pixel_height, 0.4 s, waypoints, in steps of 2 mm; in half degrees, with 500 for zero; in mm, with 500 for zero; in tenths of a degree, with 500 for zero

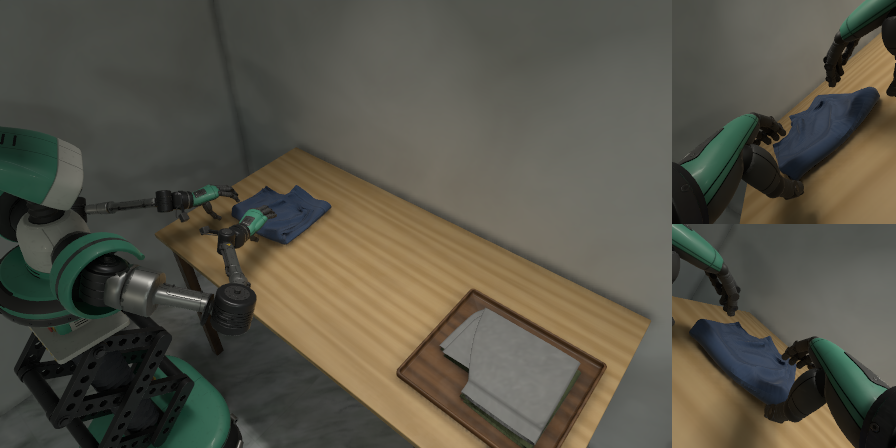R -307 1063 1176, 21 85 49, 33 -53 78, 75, tips 15 2 124, 21 92 126, 4 91 126, -13 92 122, -28 94 107. L -440 1070 1288, 44 85 28, -72 52 -45, 76, tips 15 -1 124, 21 -92 125, 4 -92 125, -13 -92 122, -28 -94 107. Base. Camera 1930, -3 67 74, 100 5 0

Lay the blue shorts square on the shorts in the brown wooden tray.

R269228420476493509501t500500500i500500500m500500500r500500500l500500500 L233207418486506523500t500500500i500500500m500500500r500500500l500500500 B500500500
